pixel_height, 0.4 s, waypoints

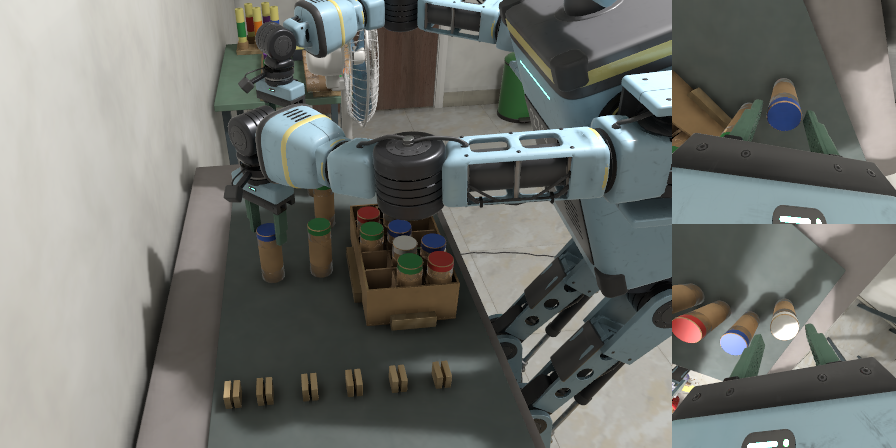R -142 593 1222, -1 100 0, -77 -1 64, 58. L -147 629 867, 0 100 0, -77 0 64, 58. Base. Camera 752, -2 58 81, 100 3 0

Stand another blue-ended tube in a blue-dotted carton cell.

R283129159 L268235113500500500500
